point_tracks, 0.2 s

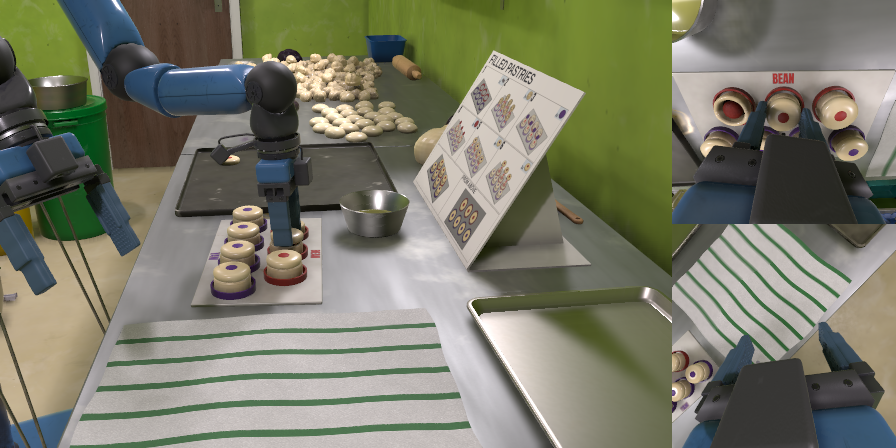R -249 35 697, 49 87 2, -53 32 -79, 94. L -76 11 1091, 8 93 36, -17 37 -91, 48. Base. Camera 456, -1 -93 -37
0: (23.7, 152.4, 0.694)
1: (128.1, 238.5, 0.742)
2: (35.1, 279.8, 0.652)
10: (277.9, 155.7, 1.049)
11: (281.1, 238.5, 1.060)
12: (291.4, 222.2, 1.122)
base: (0.000, 0.000, 0.000)

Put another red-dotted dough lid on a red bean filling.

0: (23.7, 152.4, 0.694)
1: (128.0, 238.4, 0.742)
2: (35.0, 279.7, 0.652)
10: (277.4, 158.0, 1.050)
11: (280.7, 240.6, 1.062)
12: (291.0, 224.3, 1.123)
